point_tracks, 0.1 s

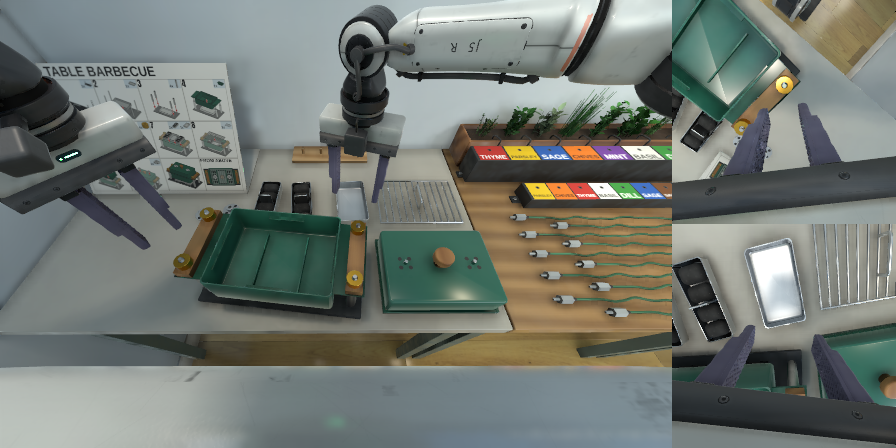R 41 -70 502, 0 58 81, 95 25 -18, 74. L -272 9 361, 0 58 82, -69 59 -42, 38. Base. Head 0 55. Camera 1294, 0 -57 -82
0: (359.2, 140.1, 0.404)
1: (333.3, 184.5, 0.510)
2: (376.6, 194.8, 0.493)
10: (87.9, 168.1, 0.263)
11: (135.4, 240.5, 0.349)
12: (173.6, 217.5, 0.373)
base: (0.000, 0.000, 0.000)
head: (-0.001, 0.960)

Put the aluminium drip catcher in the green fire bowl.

0: (356.1, 144.1, 0.460)
1: (328.0, 186.6, 0.560)
2: (377.3, 188.4, 0.556)
10: (78.1, 154.0, 0.263)
11: (132.4, 233.3, 0.345)
12: (162.8, 204.7, 0.376)
